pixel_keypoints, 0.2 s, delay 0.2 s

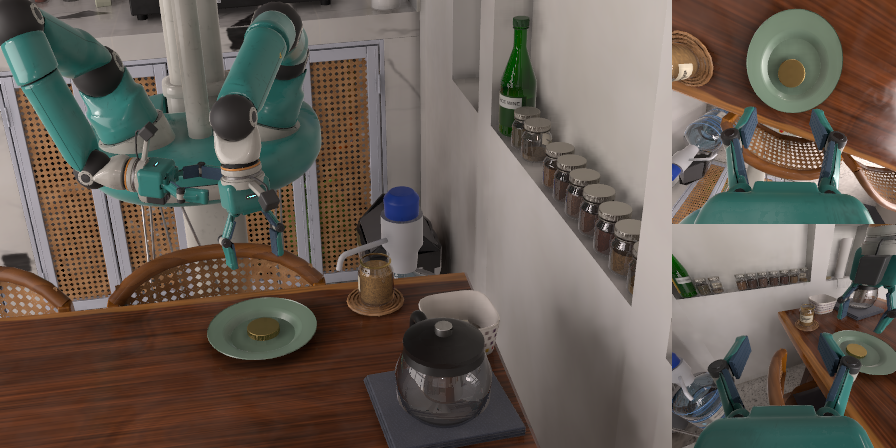R -219 -70 1659, 98 13 -16, -20 46 -86, 85. L -133 51 1507, 11 93 36, -88 26 -40, 68. Camera 1633, -5 -89 -46

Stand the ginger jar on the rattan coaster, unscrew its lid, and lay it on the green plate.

R316428500387422500369459500 L408440500394554500443531500
